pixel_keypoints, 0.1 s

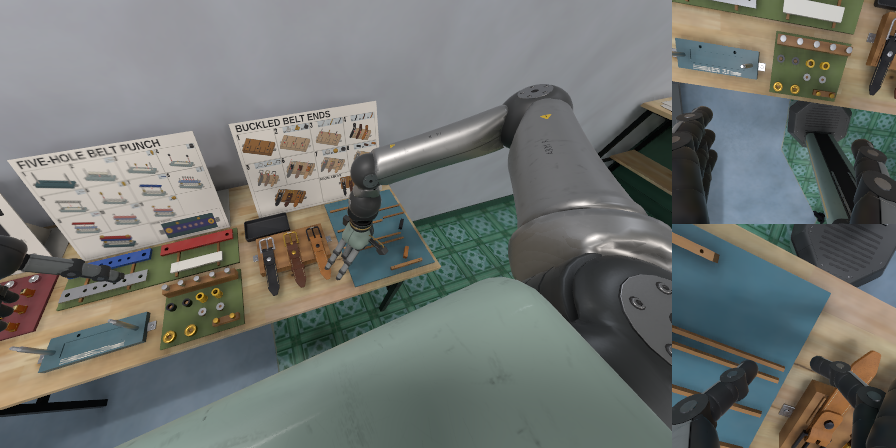R 63 89 708, -2 60 80, -69 57 -44, 50, tips 0 -34 145, 23 103 129, 0 33 147, -23 103 129. L -443 109 356, 0 59 81, 93 -30 22, 126, tips 0 76 145, 23 -74 147, 0 -74 147, -23 -74 147. Base. Head -22 54. Camera 700, 0 -59 -81

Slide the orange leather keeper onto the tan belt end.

R540503511541524514528550503t500499500m500500500r500500500 L130548502275576501165627501 B500500500 E501500
